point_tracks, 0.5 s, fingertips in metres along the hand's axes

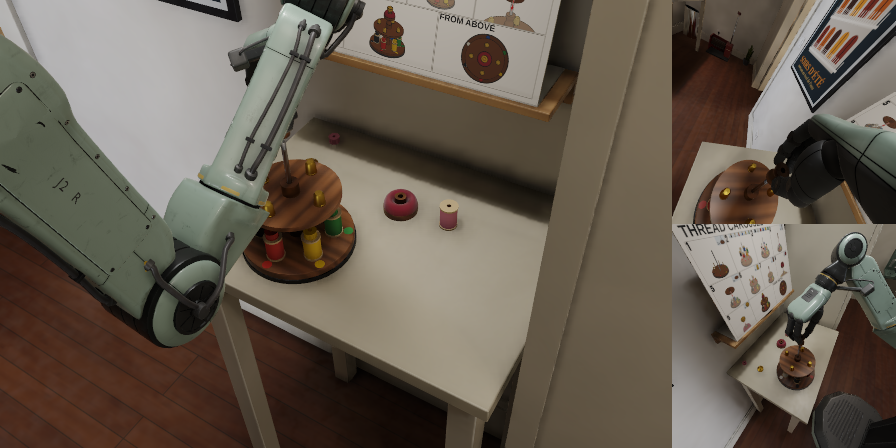R -77 -151 942, 5 69 72, -46 -62 63, 15, tips 19 40 148, 32 74 150, 8 73 150, -13 51 67. Camera 800, -8 -71 -70
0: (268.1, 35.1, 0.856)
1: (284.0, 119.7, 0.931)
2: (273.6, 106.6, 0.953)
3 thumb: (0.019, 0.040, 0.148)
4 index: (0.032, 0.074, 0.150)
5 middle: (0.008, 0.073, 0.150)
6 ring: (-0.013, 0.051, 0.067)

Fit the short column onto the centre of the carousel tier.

0: (267.5, 42.3, 0.863)
1: (282.0, 122.4, 0.943)
2: (276.1, 114.8, 0.956)
3 thumb: (0.020, 0.054, 0.144)
4 index: (0.029, 0.066, 0.147)
5 middle: (0.008, 0.066, 0.147)
